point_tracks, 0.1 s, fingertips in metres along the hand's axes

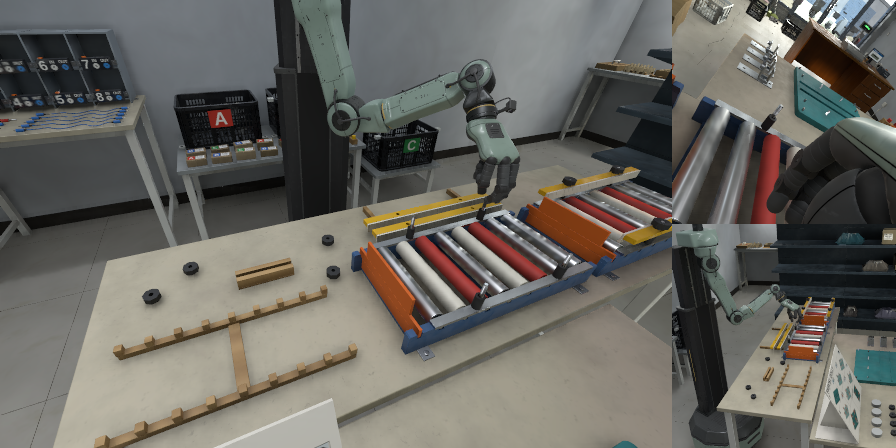R 363 -76 718, 0 85 52, 13 52 -85, 26, tips 20 33 149, 30 78 150, 8 79 150, -13 48 80. Base. Camera 487, 2 -81 -59
0: (501.9, 141.1, 0.655)
1: (481.9, 187.1, 0.737)
2: (492.7, 195.5, 0.698)
3 thumb: (0.020, 0.033, 0.149)
4 index: (0.030, 0.078, 0.150)
5 middle: (0.008, 0.079, 0.150)
6 ring: (-0.013, 0.048, 0.080)
base: (0.000, 0.000, 0.000)

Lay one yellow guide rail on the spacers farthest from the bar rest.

0: (503.0, 138.0, 0.651)
1: (482.8, 184.7, 0.733)
2: (493.8, 192.9, 0.694)
3 thumb: (0.020, 0.034, 0.149)
